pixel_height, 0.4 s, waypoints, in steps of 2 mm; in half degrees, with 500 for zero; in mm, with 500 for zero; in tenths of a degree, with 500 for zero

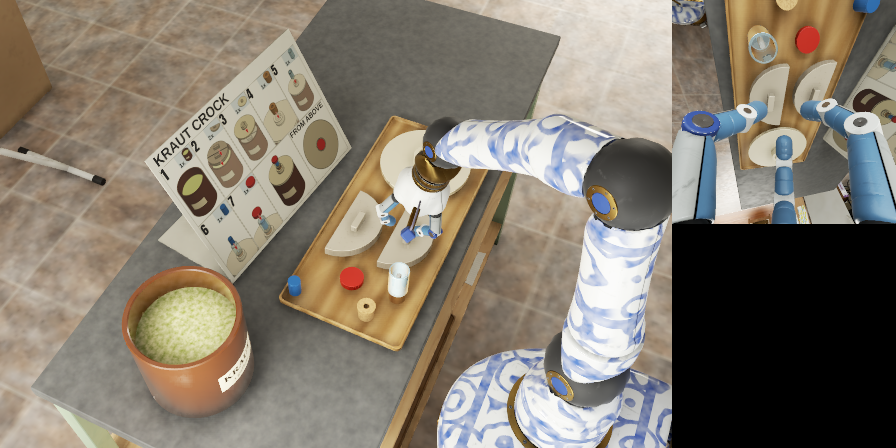R 105 1021 785, -17 96 21, -64 -27 72, 37, tips 0 -27 146, 23 13 147, -23 13 147. Base. Camera 2068, -1 80 60, 100 2 0

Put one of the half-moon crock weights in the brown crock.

R408216514490556509501i500500500m500500500 B500500500
